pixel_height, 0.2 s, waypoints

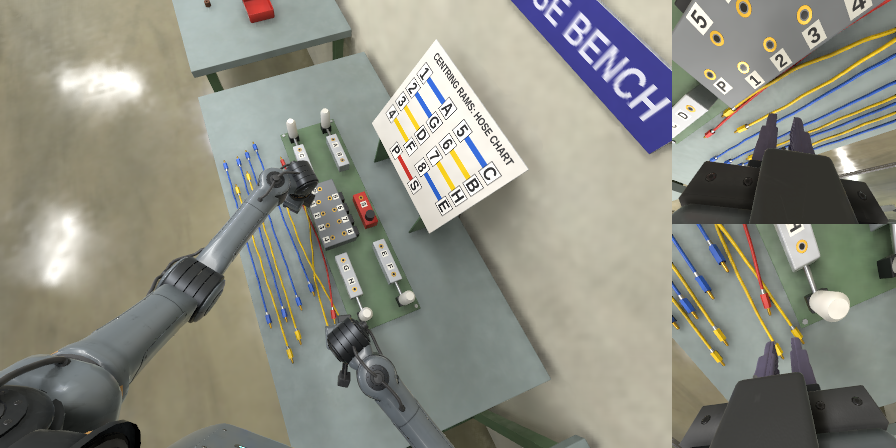R 23 837 17, -1 100 10, 99 0 10, 20. L -125 850 393, -19 98 9, -43 0 -90, 20. Base. Camera 953, 0 93 36, 100 0 0

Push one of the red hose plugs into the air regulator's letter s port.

R340337105501493500500 L296205097502518504500 B500500500
